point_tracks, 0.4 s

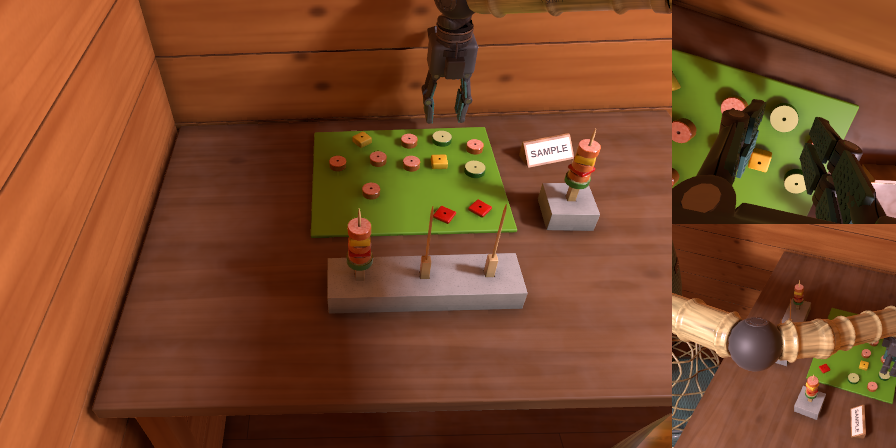R 213 -226 1098, 3 70 72, 100 -2 -2, 49. Base. Camera 725, -4 -69 -72
0: (450.9, 51.4, 1.012)
1: (426.1, 108.0, 1.099)
2: (461.3, 107.0, 1.098)
base: (0.000, 0.000, 0.000)

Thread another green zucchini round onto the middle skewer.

0: (451.1, 53.0, 1.019)
1: (426.5, 108.8, 1.107)
2: (461.5, 107.8, 1.105)
